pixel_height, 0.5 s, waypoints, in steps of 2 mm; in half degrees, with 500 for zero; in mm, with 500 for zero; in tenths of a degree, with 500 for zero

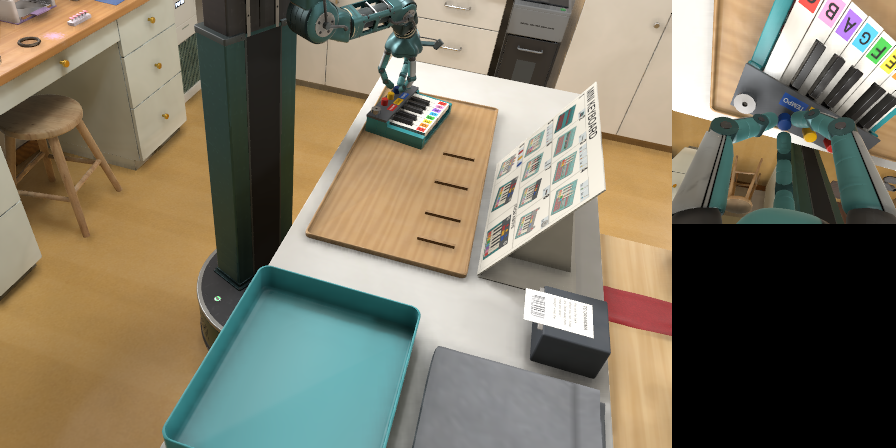R 221 711 1426, 0 100 0, -47 0 -88, 20, tips 0 -17 151, 16 9 151, -16 9 151. Base. Camera 1575, 5 65 76, 100 -7 0

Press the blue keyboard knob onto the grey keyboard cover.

R399058470500499500504t500497501i501500501m499501501 B501500500
